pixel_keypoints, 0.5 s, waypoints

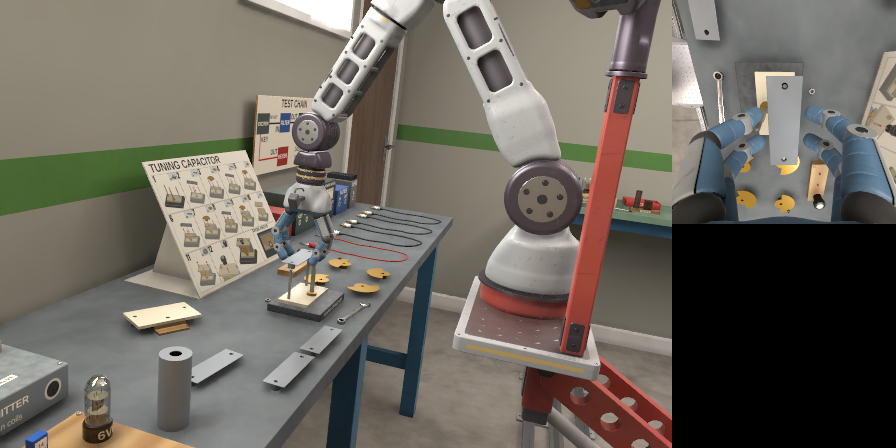R -71 62 1201, -13 97 21, -95 -18 26, 47, tips 18 -31 147, 18 31 147, -18 31 147, -18 -31 146. Base. Camera 442, 9 -97 -22

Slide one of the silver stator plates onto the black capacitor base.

R471444495489532510442527482t500483500i500517500m500517500r500483500 B500500500
